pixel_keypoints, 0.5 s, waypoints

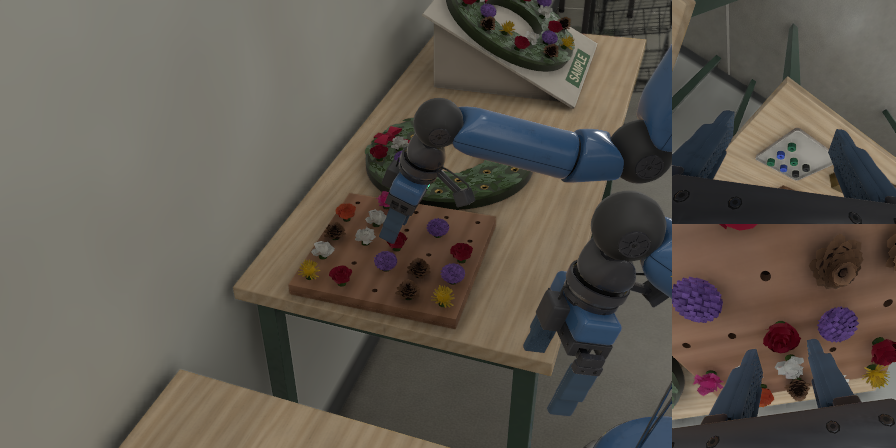R 100 2 1356, -25 70 68, -41 56 -72, 46. L 260 182 970, -23 80 55, 8 58 -81, 94. Base. Camera 1618, -7 -81 -58

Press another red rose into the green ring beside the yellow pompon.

R579447514565505513551537514 L750610500 B500500500
